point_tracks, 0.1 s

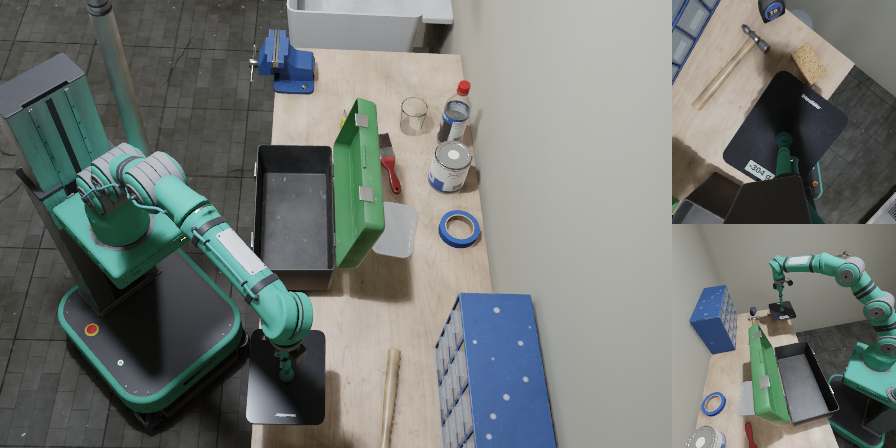R -109 334 1535, -6 54 84, -71 57 -42, 0. Camera 1641, 6 -54 -84
0: (285.7, 353.4, 1.435)
1: (289.1, 371.2, 1.539)
2: (282.4, 377.2, 1.531)

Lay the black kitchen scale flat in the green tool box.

0: (285.9, 350.1, 1.437)
1: (289.3, 368.1, 1.542)
2: (282.7, 374.1, 1.533)
